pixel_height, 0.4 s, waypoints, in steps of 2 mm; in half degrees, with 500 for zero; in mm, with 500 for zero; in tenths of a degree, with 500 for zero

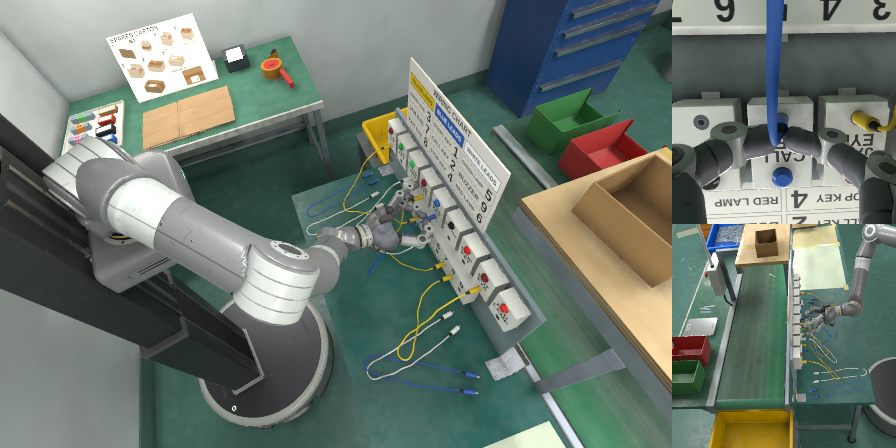R 147 812 530, 92 19 35, -34 -7 94, 4, tips 0 -17 160, 30 94 177, 0 10 162, -30 93 176. Base. Camera 1781, -11 83 54, 99 13 0

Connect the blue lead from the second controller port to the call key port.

R424217486498500506533t500487499i500528482m500518498r500530482 B500500500
